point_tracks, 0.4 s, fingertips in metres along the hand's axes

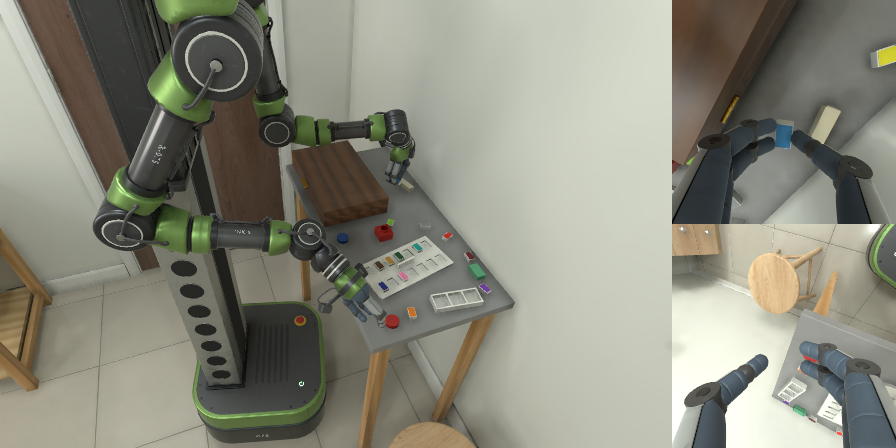R 83 210 927, 46 73 51, -57 -19 80, 34, tips 0 -26 145, 12 25 146, -12 25 146. L 206 -153 1399, -6 75 66, 64 -48 60, 15, tips 0 16 144, 12 -16 146, -12 -16 146. Base. Camera 1700, 2 -73 -68
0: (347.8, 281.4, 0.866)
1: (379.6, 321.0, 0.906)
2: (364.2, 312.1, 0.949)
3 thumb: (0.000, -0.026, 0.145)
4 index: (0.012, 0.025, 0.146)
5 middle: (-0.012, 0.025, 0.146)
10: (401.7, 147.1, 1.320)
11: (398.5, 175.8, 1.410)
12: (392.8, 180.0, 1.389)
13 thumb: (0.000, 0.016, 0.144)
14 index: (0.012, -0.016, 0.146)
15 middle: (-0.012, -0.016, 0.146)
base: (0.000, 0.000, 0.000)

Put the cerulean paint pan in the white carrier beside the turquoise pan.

0: (347.8, 281.4, 0.866)
1: (379.6, 321.0, 0.906)
2: (364.2, 312.0, 0.949)
3 thumb: (0.000, -0.025, 0.145)
10: (416.3, 168.4, 1.236)
11: (410.7, 198.5, 1.321)
12: (407.1, 201.1, 1.310)
13 thumb: (0.000, 0.010, 0.142)
14 index: (0.012, -0.012, 0.144)
15 middle: (-0.012, -0.012, 0.144)
